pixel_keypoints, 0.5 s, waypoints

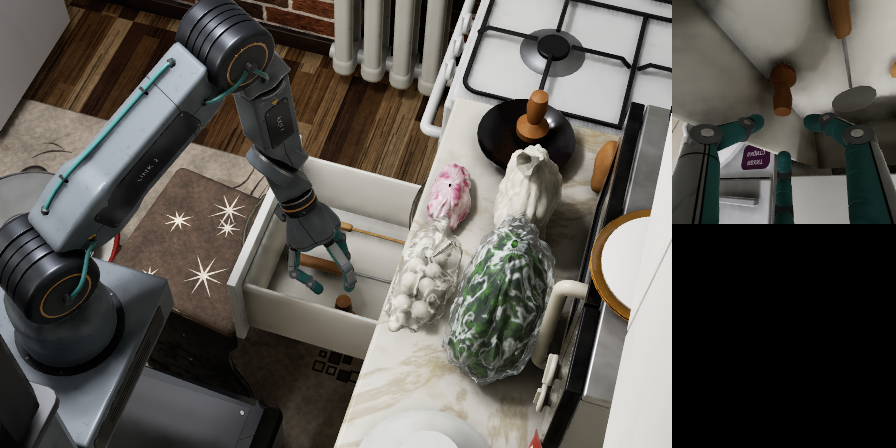R 0 93 1799, 37 80 47, 92 -38 -9, 51, tips 0 -34 146, 29 17 146, -29 17 146. Camera 1703, -1 -54 -84

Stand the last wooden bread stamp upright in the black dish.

R480540525486632525527608525t500500500i500500500m500500500
